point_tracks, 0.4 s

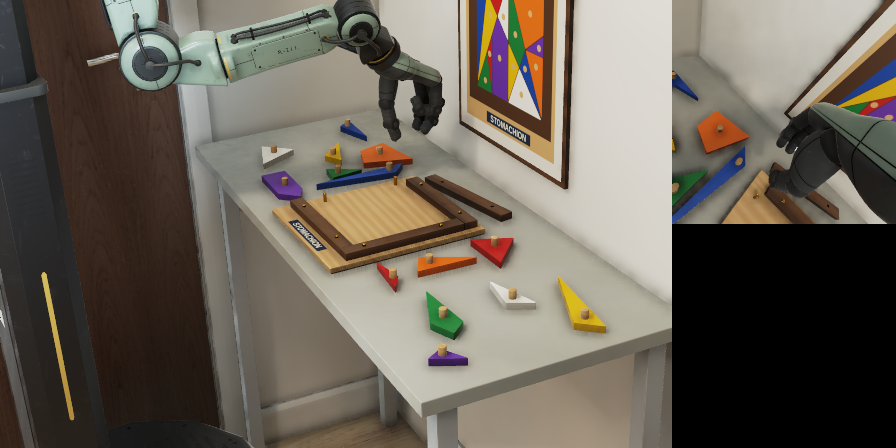R 132 -176 2030, 5 89 45, 80 -30 51, 40, tips 19 27 148, 31 85 150, 9 86 150, -13 48 79. Base. Camera 834, -6 -90 -43
0: (406.4, 62.6, 1.976)
1: (394.9, 130.2, 2.014)
2: (420.3, 121.8, 2.045)
3: (0.019, 0.027, 0.148)
4: (0.031, 0.085, 0.150)
5: (0.009, 0.086, 0.150)
6: (-0.013, 0.048, 0.079)
base: (0.000, 0.000, 0.000)

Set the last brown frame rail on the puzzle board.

0: (453.3, 98.8, 1.930)
1: (440.6, 167.4, 1.968)
2: (467.7, 158.3, 1.997)
3: (0.020, 0.026, 0.148)
4: (0.031, 0.086, 0.150)
5: (0.008, 0.087, 0.150)
